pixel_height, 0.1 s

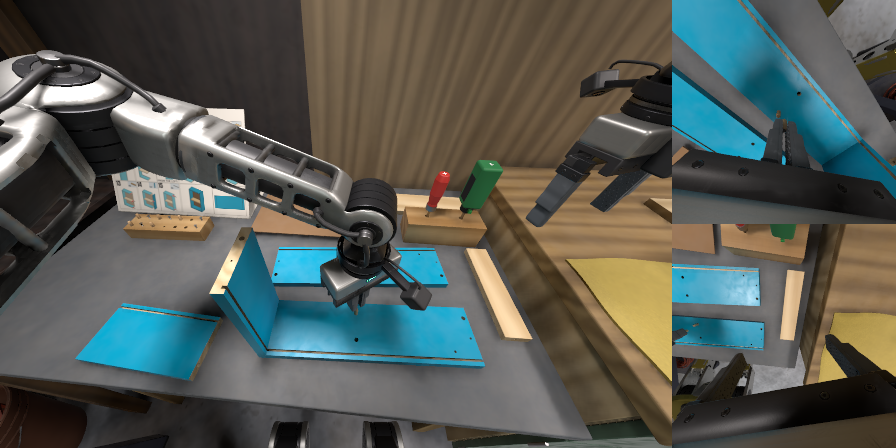R 330 201 239, 0 100 0, 97 0 26, 110. L 36 374 190, 0 100 1, -86 0 -51, 6. Base. Head 0 44. Camera 462, 0 70 72, 100 0 0

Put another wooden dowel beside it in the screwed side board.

R572207261500500500500 L357325064500500500494 B500500500
